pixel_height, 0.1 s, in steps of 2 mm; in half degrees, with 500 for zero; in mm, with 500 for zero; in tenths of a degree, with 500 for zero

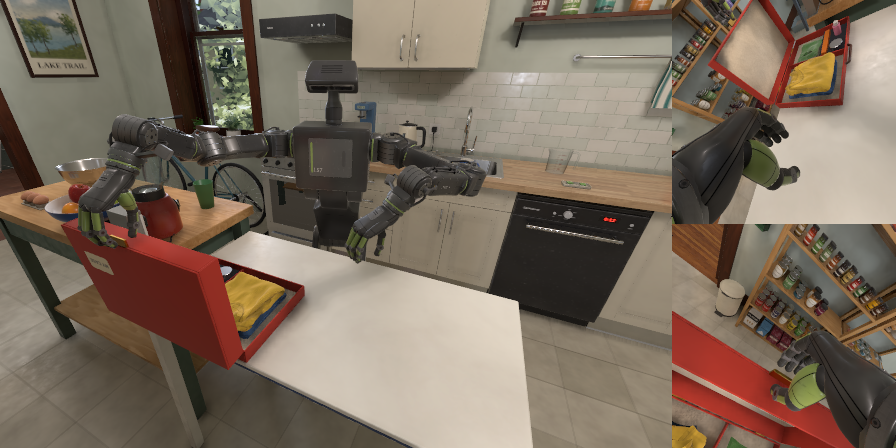R -451 313 553, 1 100 0, -42 1 -91, 28, tips 15 25 124, 21 68 125, 4 68 125, -12 69 121, -28 71 109. L 83 428 680, -1 100 0, 97 1 23, 46, tips 15 -16 125, 21 -77 125, 4 -78 125, -12 -78 122, -27 -79 110. Base. Camera 1469, 0 45 89, 100 -1 0

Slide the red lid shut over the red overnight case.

R121238576500500500501t500500500i500500500m500500500l500500500 L365252520500500500501t500500500i500500500m500499500r500500500l500500500 B500500500
